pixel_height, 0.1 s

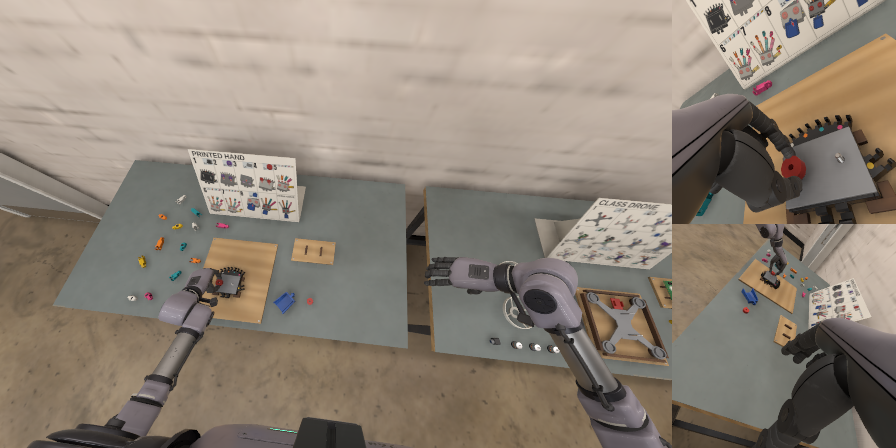R 318 645 88, -1 100 0, -96 -1 28, 96, tips 15 -12 123, 26 105 124, 5 106 125, -16 106 122, -40 102 103. L -462 890 134, 0 100 1, 15 1 -99, 10, tips 15 -28 124, 22 -61 126, 5 -45 63, -12 -42 56, -28 -40 51. Base. Camera 944, 0 92 39, 100 0 0

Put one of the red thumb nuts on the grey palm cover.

R448284299500500500500t500500500i500500500m500500500r500500500l500500500 L216281053500536500490t501485496i499514495m500500500r500500500l500500500 B500500500
